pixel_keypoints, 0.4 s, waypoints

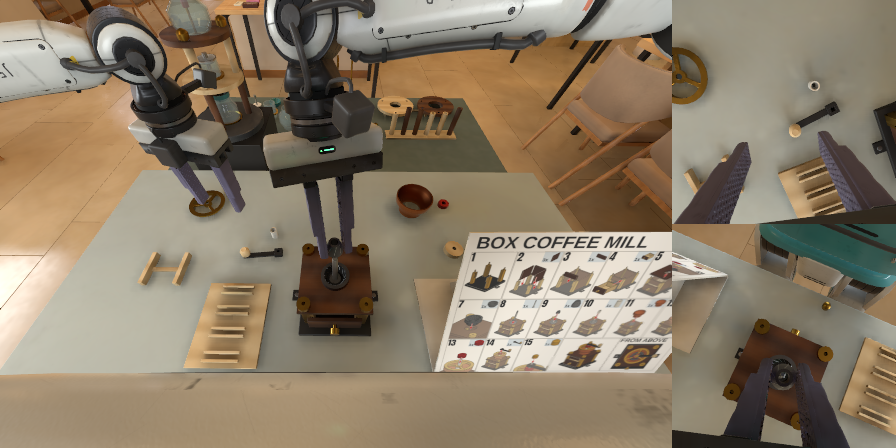R -2 32 358, 9 82 57, -97 21 -15, 25. L -233 -48 476, 0 58 81, 97 21 -15, 72. Base. Head 0 54. Camera 538, 0 -58 -81

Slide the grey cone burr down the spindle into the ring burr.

R489439564504539547492544559 L354389499405470500364457500 B500500500 E499499
